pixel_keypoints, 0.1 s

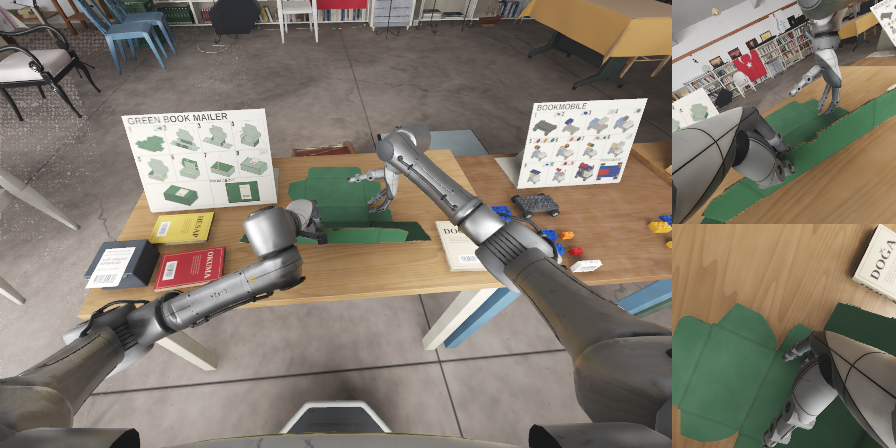R 83 -101 844, -81 24 54, 56 60 57, 104, tips 9 -10 133, 24 109 136, 7 130 131, -11 116 130. L -51 20 696, 20 50 84, -8 86 -50, 0, tips 17 -41 133, 25 -55 136, 6 -54 135, -11 -52 132. Base. Head 0 50. Camera 680, 0 -64 -77

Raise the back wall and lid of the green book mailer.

R574428492528417492544460496t500500501i500503499m499487504r500498501 L467501521480540519481526523t502466483i494524488m500507496r500507497 B500500500 E499500
